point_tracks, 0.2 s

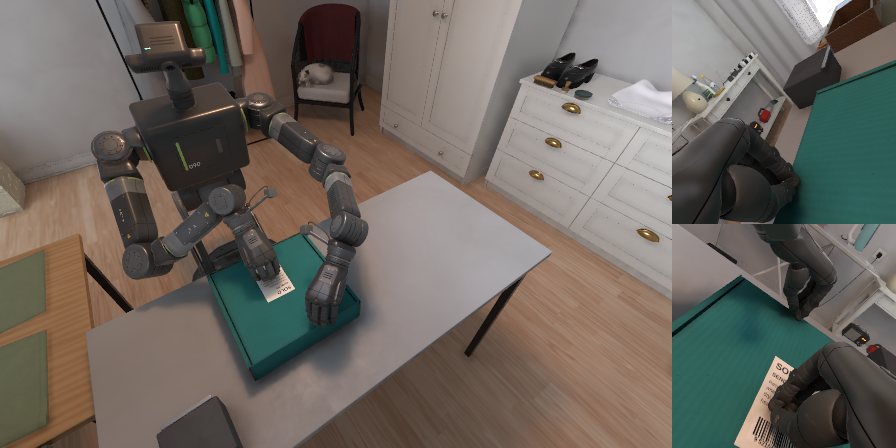R -167 126 858, 14 72 68, 55 51 -66, 0, tips 15 43 123, 21 52 125, 4 50 124, -12 51 122, -27 53 109. L -48 219 760, -12 87 47, 39 -40 83, 0, tips 13 -47 122, 22 -52 126, 4 -51 125, -13 -51 122, -28 -52 110. Base. Camera 782, -1 -71 -71
0: (258.6, 239.2, 0.777)
1: (270.8, 267.8, 0.865)
2: (274.0, 272.4, 0.852)
3: (0.015, 0.043, 0.123)
4: (0.021, 0.052, 0.125)
5: (0.004, 0.050, 0.124)
6: (-0.012, 0.051, 0.122)
7: (-0.027, 0.053, 0.109)
10: (319.7, 275.4, 0.704)
11: (316.7, 313.2, 0.769)
12: (313.0, 318.6, 0.752)
13: (0.013, -0.047, 0.122)
14: (0.022, -0.052, 0.126)
15: (0.004, -0.051, 0.125)
16: (-0.013, -0.051, 0.122)
17: (-0.028, -0.052, 0.110)
base: (0.000, 0.000, 0.000)

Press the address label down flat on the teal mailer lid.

0: (257.5, 238.5, 0.786)
1: (269.5, 266.6, 0.874)
2: (272.7, 271.2, 0.861)
3: (0.016, 0.051, 0.120)
4: (0.020, 0.046, 0.123)
5: (0.004, 0.049, 0.124)
6: (-0.012, 0.052, 0.122)
10: (319.6, 277.5, 0.708)
11: (316.6, 314.6, 0.773)
12: (312.9, 320.1, 0.757)
13: (0.016, -0.054, 0.120)
14: (0.021, -0.044, 0.124)
15: (0.004, -0.048, 0.123)
